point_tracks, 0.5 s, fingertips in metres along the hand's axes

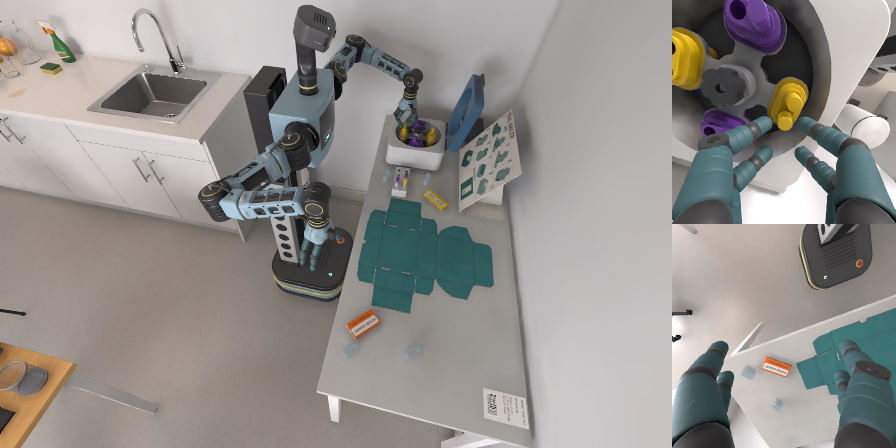R -46 74 984, 1 61 79, 56 -65 50, 112, tips 19 -66 131, 19 66 131, -19 66 131, -19 -66 131. L 334 -495 1588, 0 62 79, -99 12 -10, 25, tips 19 21 130, 19 -20 131, -19 -20 131, -19 20 131. Base. Camera 1094, -1 -61 -79
0: (317.8, 223.2, 0.890)
1: (306.6, 263.2, 0.951)
2: (332.2, 233.0, 1.018)
3 thumb: (0.019, -0.066, 0.131)
4 index: (0.019, 0.066, 0.131)
5 middle: (-0.019, 0.066, 0.131)
6 ring: (-0.019, -0.066, 0.131)
10: (408.0, 98.8, 1.493)
11: (399.1, 121.8, 1.586)
12: (408.0, 121.0, 1.590)
13 thumb: (0.019, 0.021, 0.130)
14 index: (0.019, -0.020, 0.131)
15 middle: (-0.019, -0.020, 0.131)
16 ring: (-0.019, 0.020, 0.131)
base: (0.000, 0.000, 0.000)

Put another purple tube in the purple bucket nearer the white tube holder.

0: (317.7, 223.2, 0.890)
1: (306.5, 263.2, 0.951)
2: (332.2, 233.0, 1.018)
10: (409.9, 102.7, 1.427)
11: (400.5, 126.4, 1.519)
12: (409.8, 125.6, 1.524)
13 thumb: (0.019, 0.022, 0.130)
14 index: (0.019, -0.020, 0.130)
